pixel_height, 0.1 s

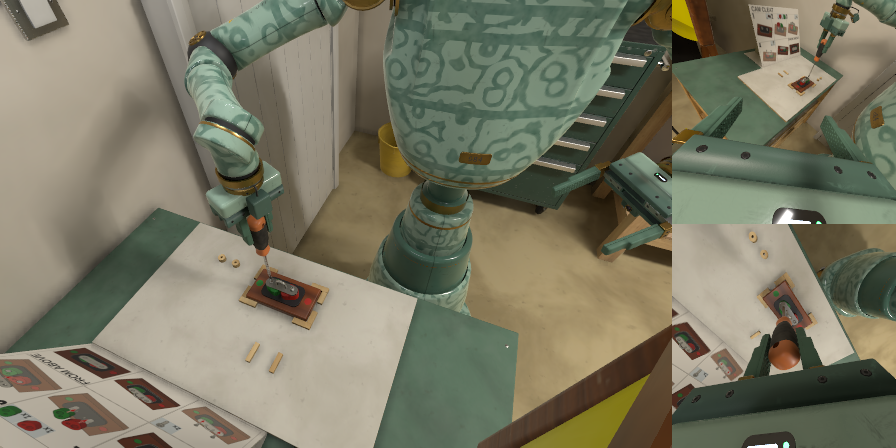R -146 476 403, 0 100 2, 71 -1 70, 33. L 388 403 368, -90 39 -20, -24 -5 97, 110. Base. Camera 709, -1 75 66, 100 1 0

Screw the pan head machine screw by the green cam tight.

R257230233500442499490 L584216306
